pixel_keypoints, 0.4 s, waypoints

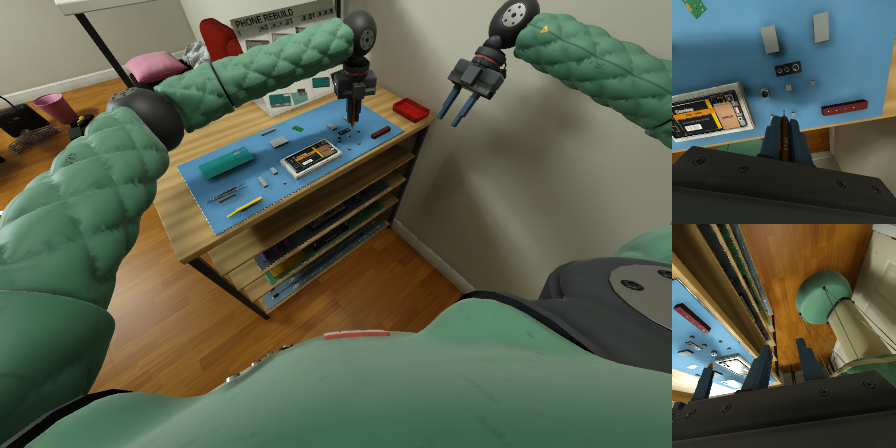R 305 -286 605, -40 73 55, 62 66 -43, 34. L 54 -337 707, 0 56 83, 97 -20 13, 12. Base. Camera 505, 0 -55 -83

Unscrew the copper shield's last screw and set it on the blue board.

R644267500 L532272518531336509525334521 B500501500
